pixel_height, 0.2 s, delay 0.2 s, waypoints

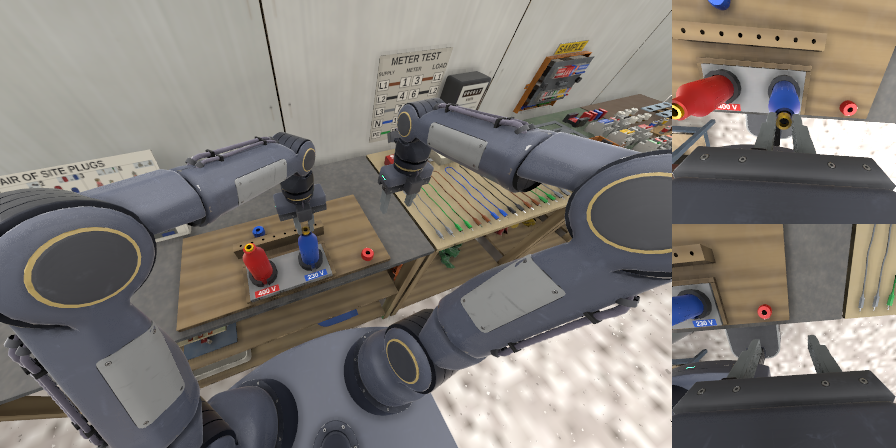R 158 429 404, 0 100 0, 94 0 34, 63. L -82 470 359, 0 100 0, 94 0 33, 21. Base. Camera 677, 0 78 62, 100 0 0

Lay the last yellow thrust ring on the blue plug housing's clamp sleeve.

R395204248 L304228201500500500479 B500500500
